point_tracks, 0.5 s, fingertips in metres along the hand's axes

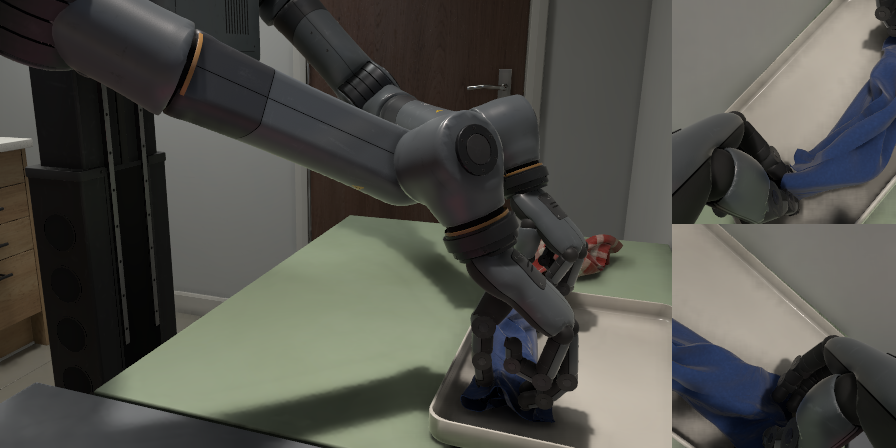R 163 148 602, -20 92 32, 92 29 -27, 24, tips 17 26 123, 25 67 125, 6 68 125, -13 41 67. L 250 95 806, -19 93 33, -79 -34 52, 0, tips 14 -36 125, 24 -49 125, 6 -48 124, -14 -43 56. Base. Camera 333, 0 -97 -26
0: (545.7, 264.8, 0.563)
1: (483.9, 371.1, 0.608)
2: (530.5, 387.8, 0.596)
3 thumb: (0.017, 0.026, 0.123)
4 index: (0.025, 0.067, 0.125)
5 middle: (0.006, 0.068, 0.125)
6 ring: (-0.013, 0.041, 0.067)
10: (560.4, 209.3, 0.767)
11: (524.3, 294.4, 0.812)
12: (539.2, 300.7, 0.801)
13 thumb: (0.014, -0.036, 0.125)
14 index: (0.024, -0.049, 0.125)
15 middle: (0.006, -0.048, 0.124)
16 ring: (-0.014, -0.043, 0.056)
base: (0.000, 0.000, 0.000)

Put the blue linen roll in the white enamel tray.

0: (544.5, 220.2, 0.558)
1: (485.2, 333.9, 0.599)
2: (532.2, 346.6, 0.591)
3 thumb: (0.017, 0.026, 0.124)
4 index: (0.026, 0.067, 0.125)
5 middle: (0.006, 0.067, 0.125)
10: (560.4, 209.2, 0.767)
11: (524.2, 294.3, 0.812)
12: (539.1, 300.6, 0.801)
13 thumb: (0.023, -0.080, 0.102)
14 index: (0.022, -0.028, 0.114)
15 middle: (0.006, -0.030, 0.113)
16 ring: (-0.013, -0.042, 0.056)
